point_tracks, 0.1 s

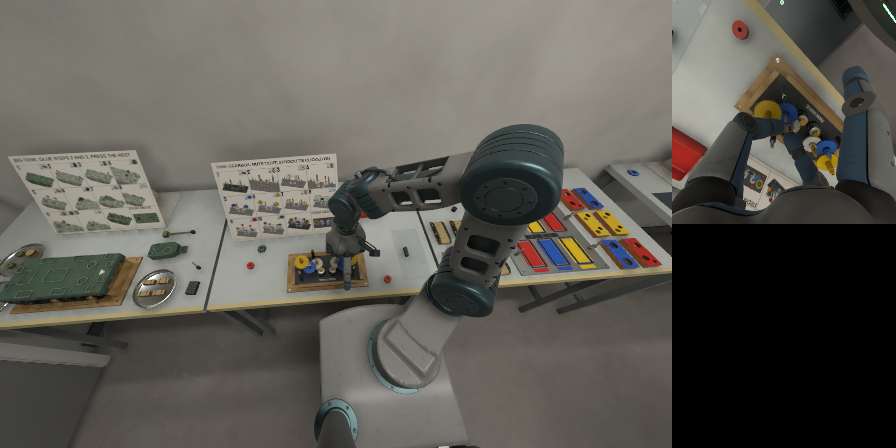R 28 98 712, 0 57 82, -100 4 -3, 6, tips 0 -13 156, 102 0 154, 0 12 157, -102 0 154. Base. Camera 755, 0 -58 -82
0: (345.0, 233.7, 0.613)
1: (347.7, 253.7, 0.712)
2: (339.6, 254.1, 0.711)
3: (0.000, -0.013, 0.156)
4: (0.102, 0.000, 0.154)
5: (0.000, 0.012, 0.157)
6: (-0.102, 0.000, 0.154)
base: (0.000, 0.000, 0.000)

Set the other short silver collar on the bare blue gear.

0: (344.6, 236.8, 0.622)
1: (346.3, 256.4, 0.720)
2: (340.1, 256.7, 0.719)
3: (0.000, -0.009, 0.155)
5: (0.000, 0.006, 0.153)
